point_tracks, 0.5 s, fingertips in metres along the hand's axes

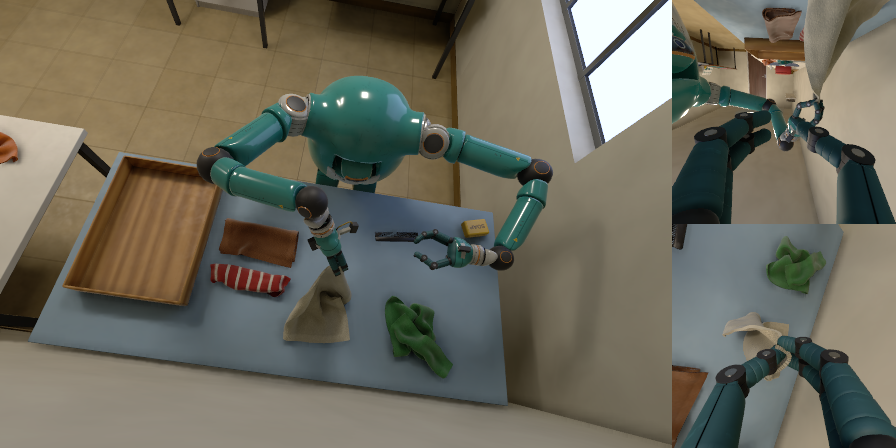R 8 116 834, 26 70 67, 31 59 -74, 0, tips 0 -5 146, 12 1 145, -12 6 148. L 244 69 899, -99 -13 3, -13 91 -39, 28, tips 0 23 145, 12 -22 146, -12 -22 146. Base. Camera 1117, 10 -37 -92
0: (325.5, 236.0, 0.754)
1: (337.0, 263.1, 0.842)
2: (339.3, 268.2, 0.827)
3 thumb: (0.000, -0.005, 0.146)
4 index: (0.012, 0.001, 0.145)
5 middle: (-0.012, 0.006, 0.148)
10: (459.6, 252.0, 0.896)
11: (418.3, 254.2, 0.890)
12: (418.7, 238.9, 0.909)
13 thumb: (0.000, 0.023, 0.145)
14 index: (0.012, -0.022, 0.146)
15 middle: (-0.012, -0.022, 0.146)
base: (0.000, 0.000, 0.000)

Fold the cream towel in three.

0: (319.7, 214.7, 0.702)
1: (340.3, 243.7, 0.786)
2: (340.7, 249.5, 0.771)
3 thumb: (0.000, 0.022, 0.129)
4 index: (0.012, -0.016, 0.136)
5 middle: (-0.012, -0.016, 0.135)
10: (459.7, 252.0, 0.896)
11: (418.4, 254.3, 0.890)
12: (418.8, 238.9, 0.909)
